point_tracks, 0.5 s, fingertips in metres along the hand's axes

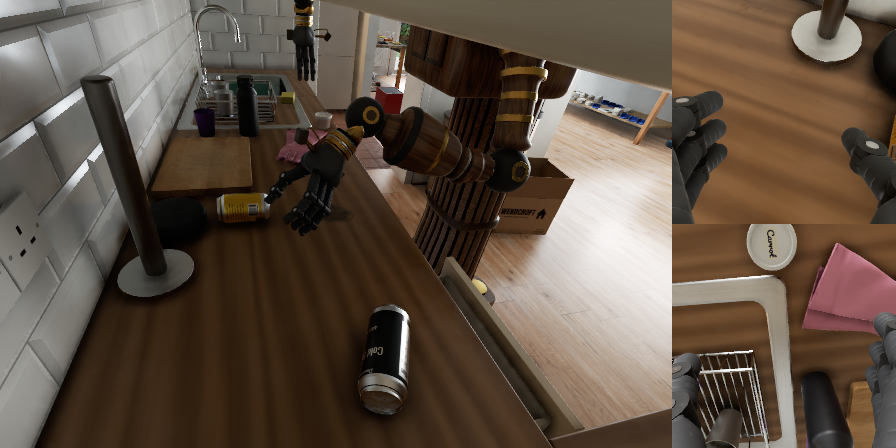R -119 -555 1236, -7 82 57, 23 57 -79, 126, tips 0 -75 145, 23 74 147, 0 74 147, -23 74 147. L -97 -29 646, -66 75 -3, -57 -46 68, 90, tips 0 55 145, 23 -53 147, 0 -53 147, -23 -53 147. Camera 1374, 7 -82 -57
0: (302.6, 32.9, 1.168)
1: (299.3, 66.3, 1.294)
2: (305.4, 75.0, 1.178)
3 thumb: (0.000, -0.075, 0.145)
4 index: (0.023, 0.074, 0.147)
5 middle: (0.000, 0.074, 0.147)
6 ring: (-0.023, 0.074, 0.147)
10: (325.3, 160.6, 0.650)
11: (271.1, 196.0, 0.684)
12: (297.9, 221.0, 0.609)
13 thumb: (0.000, 0.055, 0.145)
14 index: (0.023, -0.053, 0.147)
15 middle: (0.000, -0.053, 0.147)
16 ring: (-0.023, -0.053, 0.147)

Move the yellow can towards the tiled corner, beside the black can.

0: (302.7, 33.0, 1.167)
1: (299.3, 66.4, 1.294)
2: (305.5, 75.0, 1.178)
10: (295.5, 146.3, 0.706)
11: (248.5, 172.2, 0.760)
12: (257.1, 196.1, 0.676)
16 ring: (-0.023, -0.054, 0.147)
